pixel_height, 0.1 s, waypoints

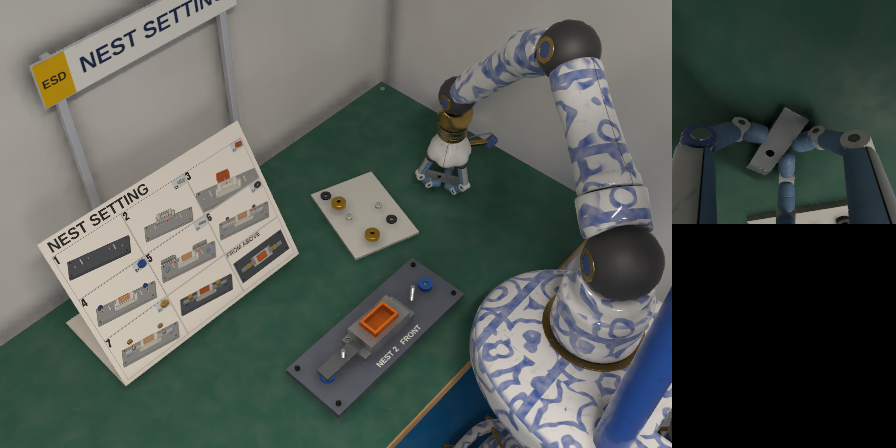R 232 1215 1187, 0 100 2, -34 2 -94, 23, tips 0 -27 132, 11 11 131, -13 11 130. Base. Camera 1214, 0 75 66, 100 0 0

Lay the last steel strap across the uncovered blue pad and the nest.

R444175024499491499485t500510496i497492497m503494497 B499501500
